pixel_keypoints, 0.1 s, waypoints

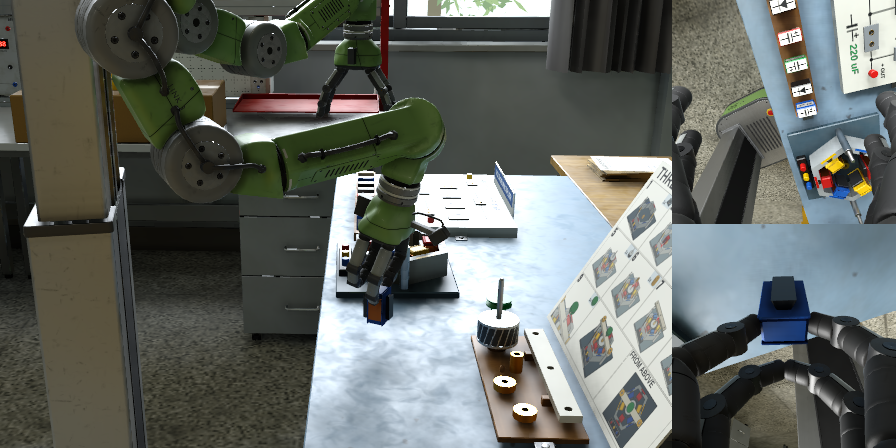R 51 93 1218, -23 88 42, -43 29 -85, 27, tips 18 -21 146, 18 22 146, -18 5 140, -18 -5 140. L 44 -233 1680, 0 94 33, 95 10 -29, 126, tips 18 74 147, 18 -74 147, -18 -74 147, -18 74 147. Base. Camera 574, 0 -94 -33

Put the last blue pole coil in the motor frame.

R588438530563541514566553522t500528487i500460479m500480489r500520488 L521244500 B500500500
